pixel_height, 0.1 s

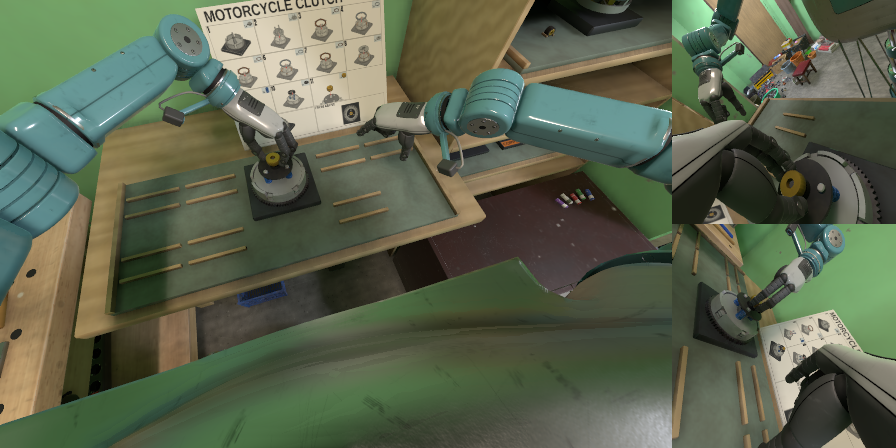R 98 405 403, -10 95 30, -87 -23 44, 64, tips 15 -7 124, 15 100 125, 7 44 74. L -134 413 375, 0 100 0, -99 0 16, 28, tips 15 -25 125, 24 -68 126, 7 -67 125. Base. Camera 530, 0 89 46, 100 0 0

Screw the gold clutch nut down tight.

R381143125500500500501t500500500i500500500m500500499 L272156117500455500506t500502500i500496500m500497500 B500500500
